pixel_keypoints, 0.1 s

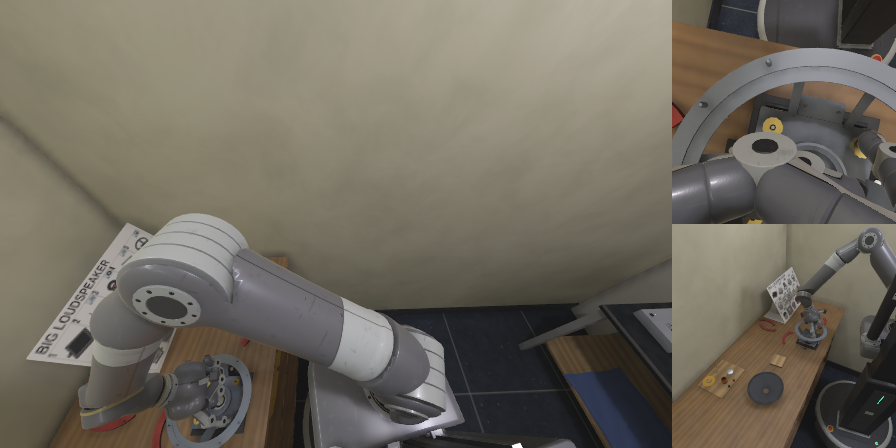R -305 454 636, 37 51 77, 20 77 -61, 18, tips 0 30 123, 30 -53 61, 0 71 182, -30 -55 58. Base. Camera 865, 0 -66 -75

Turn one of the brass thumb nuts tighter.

R361748512397735506397753515t500499501i500501500m500498500r500501500
